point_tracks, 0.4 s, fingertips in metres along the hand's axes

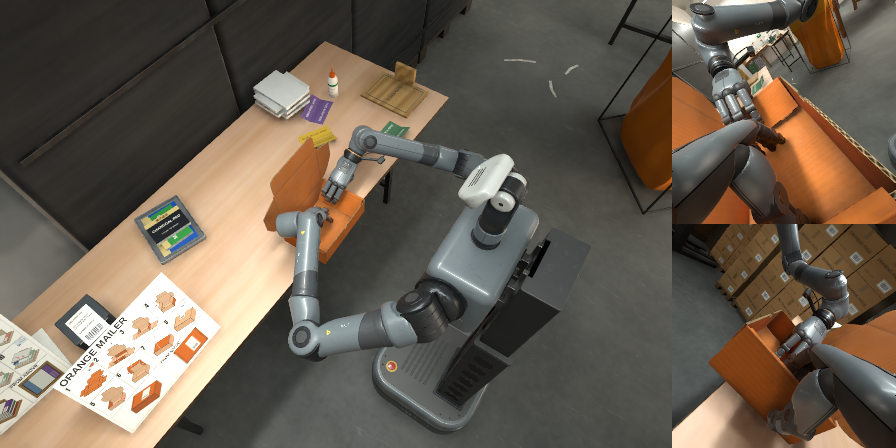R 4 -101 1573, -27 59 76, -48 60 -64, 40, tips 17 21 123, 26 77 125, 6 78 124, -15 75 120. L -58 26 1527, 4 49 87, -53 75 -40, 96, tips 16 9 122, 29 -106 123, 6 -108 124, -18 -107 121. Base. Camera 2237, -4 -51 -86
0: (346.0, 170.5, 1.482)
1: (340.4, 189.2, 1.592)
2: (332.0, 198.9, 1.554)
3 thumb: (0.017, 0.021, 0.123)
4 index: (0.026, 0.077, 0.125)
5 middle: (0.006, 0.078, 0.124)
6 ring: (-0.015, 0.075, 0.120)
10: (315.2, 212.5, 1.423)
11: (308.4, 243.7, 1.504)
12: (327.0, 217.7, 1.550)
13 thumb: (0.016, 0.009, 0.122)
14 index: (0.029, -0.106, 0.123)
15 middle: (0.006, -0.108, 0.124)
16 ring: (-0.018, -0.107, 0.121)
base: (0.000, 0.000, 0.000)

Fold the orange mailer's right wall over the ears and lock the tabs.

0: (344.2, 175.9, 1.481)
1: (338.5, 188.6, 1.598)
2: (331.7, 197.5, 1.576)
3 thumb: (0.017, 0.029, 0.122)
4 index: (0.025, 0.068, 0.124)
5 middle: (0.006, 0.073, 0.124)
10: (315.0, 215.5, 1.435)
11: (308.9, 246.6, 1.516)
12: (327.3, 220.7, 1.562)
13 thumb: (0.021, 0.008, 0.122)
14 index: (0.029, -0.105, 0.124)
15 middle: (0.006, -0.109, 0.124)
